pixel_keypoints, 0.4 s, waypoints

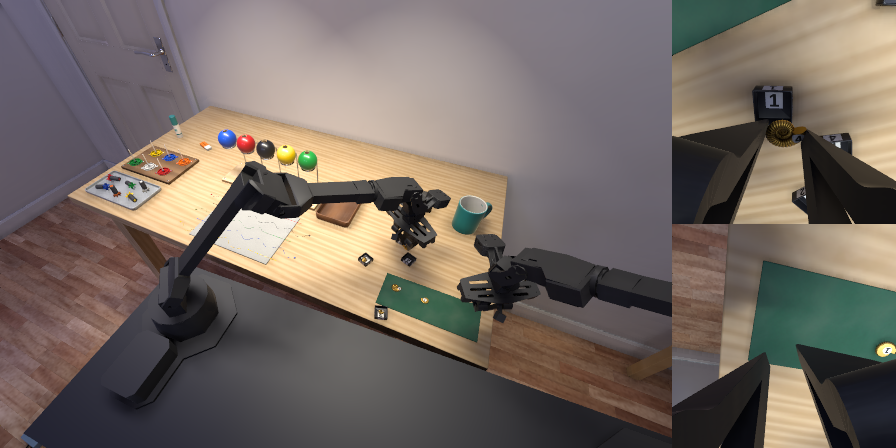R 324 185 684, 0 57 82, -100 4 -3, 18. L 195 55 827, 14 64 75, -50 -61 61, 22. Camera 707, 0 -69 -73

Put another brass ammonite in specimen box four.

R666588500651620500634622500 L567467544568503536573516540
